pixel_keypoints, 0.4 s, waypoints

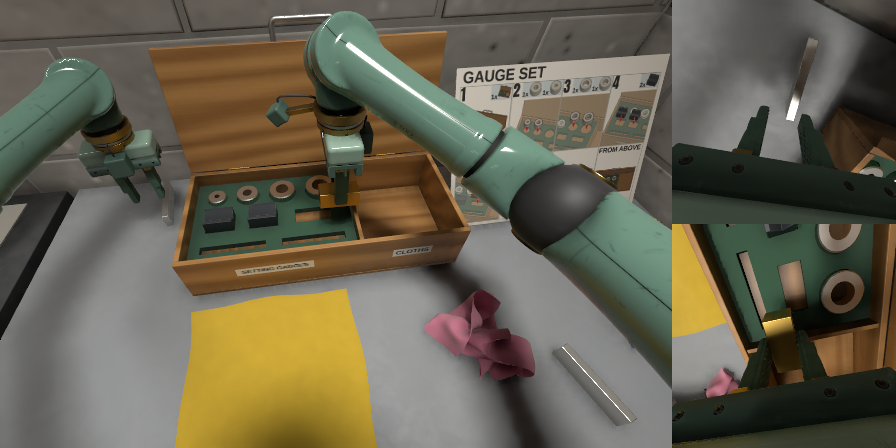R 5 -58 528, 0 66 76, -14 -75 65, 30. L -369 -60 626, 0 65 76, 96 -23 19, 36. Base. Head 0 50. Camera 520, 0 -64 -77

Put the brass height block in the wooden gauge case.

R472366561476461571475449534 L280376499 B500500500
